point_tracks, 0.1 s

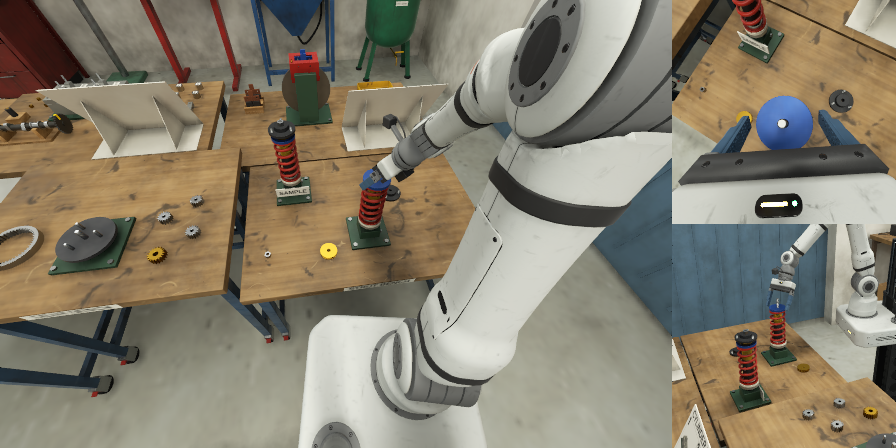R 116 -134 712, -35 19 92, 74 -55 39, 97. Camera 784, 0 -58 -82
0: (401.5, 157.1, 0.601)
1: (361.8, 185.5, 0.689)
2: (389.9, 165.8, 0.734)

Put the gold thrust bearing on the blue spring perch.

0: (388.1, 150.2, 0.601)
1: (350.4, 180.9, 0.686)
2: (378.0, 160.6, 0.734)
